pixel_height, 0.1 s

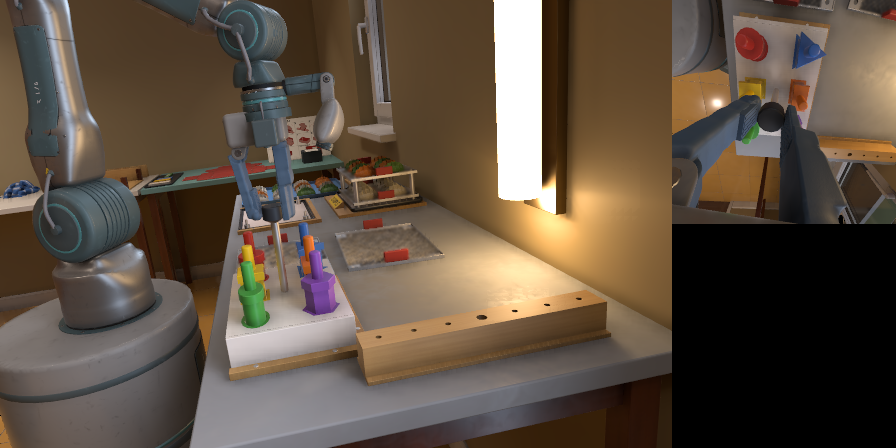R -97 155 682, 2 100 -1, 100 -2 -2, 30. Base. Camera 336, -3 26 96, 99 11 0

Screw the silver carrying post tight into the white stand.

R280211180499556501470 B500500500
